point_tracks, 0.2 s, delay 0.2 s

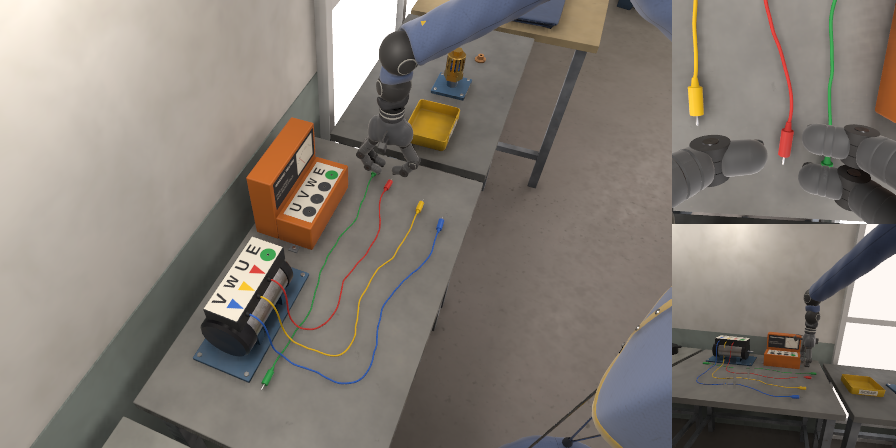R 134 -139 1433, 2 66 76, -92 -28 27, 22, tips 0 -23 159, 15 21 160, -15 21 160. Camera 1099, -2 -65 -76
0: (389.2, 133.8, 1.343)
1: (394.1, 171.7, 1.428)
2: (378.9, 167.5, 1.439)
3: (0.000, -0.023, 0.159)
4: (0.015, 0.021, 0.160)
5: (-0.015, 0.021, 0.160)

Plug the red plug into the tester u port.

0: (391.0, 132.2, 1.372)
1: (395.4, 169.5, 1.457)
2: (380.6, 164.6, 1.470)
4: (0.015, 0.022, 0.160)
5: (-0.015, 0.022, 0.160)
